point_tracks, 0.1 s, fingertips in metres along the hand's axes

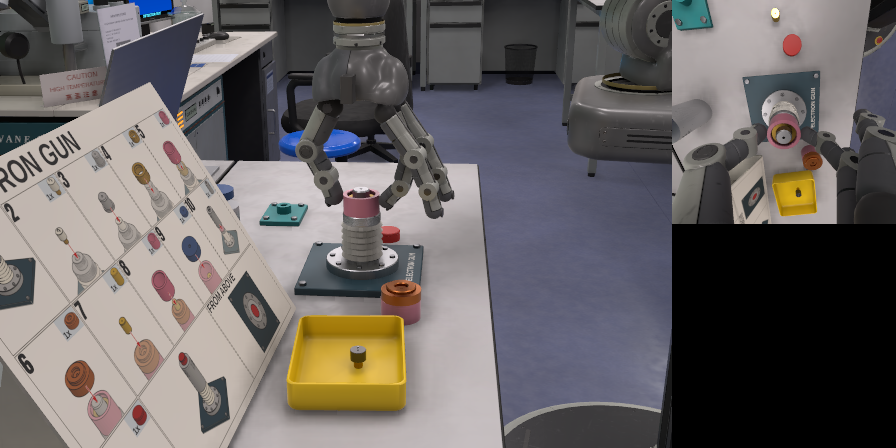R 31 -42 1030, 2 94 34, 97 7 -25, 45, tips 0 -35 176, 30 99 175, 0 32 178, -30 95 176. Camera 427, -2 -94 -34
0: (359.0, 92.1, 0.988)
1: (335.0, 187.3, 1.038)
2: (386.1, 190.4, 1.022)
3 thumb: (0.000, -0.035, 0.176)
4 index: (0.030, 0.099, 0.175)
5 middle: (0.000, 0.032, 0.178)
6 ring: (-0.030, 0.095, 0.176)

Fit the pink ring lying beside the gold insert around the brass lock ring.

0: (360.2, 70.7, 0.976)
1: (332.1, 168.0, 1.027)
2: (391.3, 171.2, 1.008)
3 thumb: (0.000, -0.040, 0.176)
4 index: (0.030, 0.111, 0.167)
5 middle: (0.000, 0.038, 0.178)
6 ring: (-0.030, 0.110, 0.168)
